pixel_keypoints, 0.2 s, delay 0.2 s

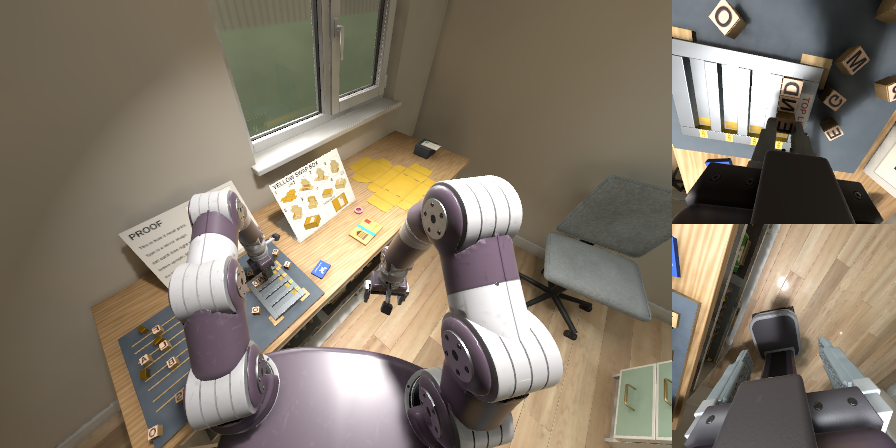R 147 233 705, 0 67 74, 100 6 -5, 94. L -275 191 892, 0 67 74, -71 -52 47, 24. Base. Camera 859, 0 -67 -74

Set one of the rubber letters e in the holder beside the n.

R552581500527607500564611500 L423545502428567499433574505 B500500500
